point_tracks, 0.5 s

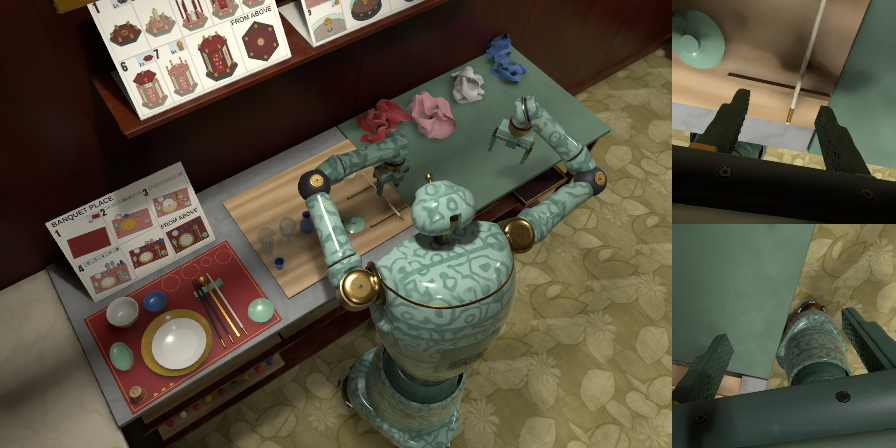R 558 -230 1819, -4 52 85, 88 41 -22, 99. L 172 -120 1835, -3 54 84, 83 -45 33, 60. Base. Camera 1627, 3 -54 -84
0: (517.3, 128.3, 1.717)
1: (488.6, 145.8, 1.832)
2: (523.0, 159.9, 1.807)
10: (391.5, 163.7, 1.735)
11: (396.7, 181.6, 1.849)
12: (377.5, 192.0, 1.822)
base: (0.000, 0.000, 0.000)

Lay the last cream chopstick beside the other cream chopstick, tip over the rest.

0: (517.3, 128.3, 1.717)
1: (488.5, 145.8, 1.832)
2: (523.0, 159.9, 1.806)
10: (397.9, 161.6, 1.753)
11: (402.7, 179.2, 1.867)
12: (383.7, 189.5, 1.841)
